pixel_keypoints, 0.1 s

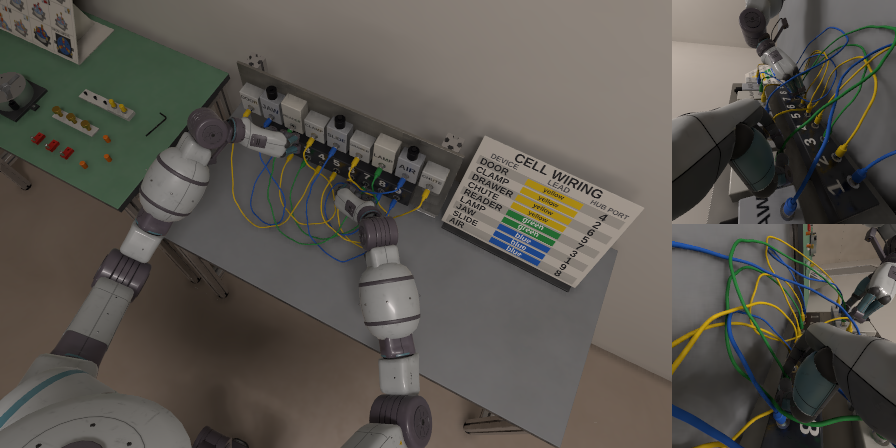R 74 -94 1371, 35 -38 86, -89 -43 17, 0, tips 24 42 133, 27 71 136, 9 54 90. L -137 -250 1302, 37 -37 85, -88 -42 20, 0, tips 24 -43 132, 28 -72 135, 9 -54 89. Base. Camera 1279, 0 -42 -91

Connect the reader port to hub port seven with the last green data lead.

R510473500526453501522451499t502518492i503485491m500500496 L430381499t502484493i502515492m500500496 B500500500
